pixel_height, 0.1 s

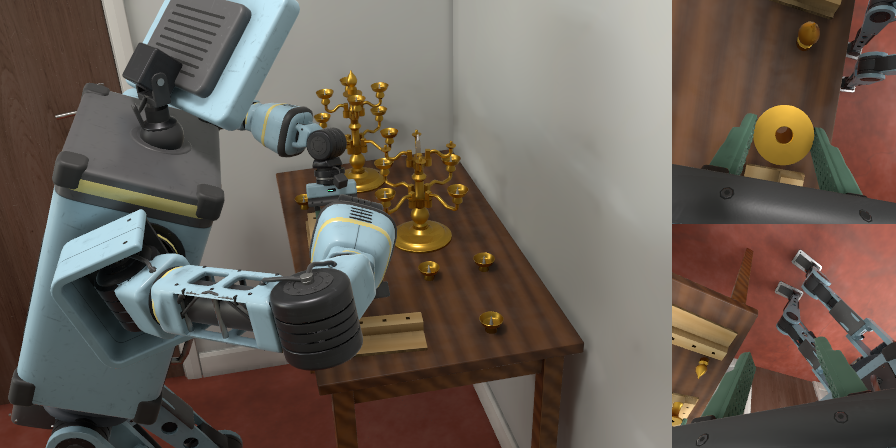R -73 802 1088, -27 95 16, -61 -4 -79, 60. L -72 928 1560, 3 94 -34, -100 0 -9, 53. Base. Camera 1055, -4 50 87, 100 8 0

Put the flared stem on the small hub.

R329313253 L342208184500477500490 B500500500
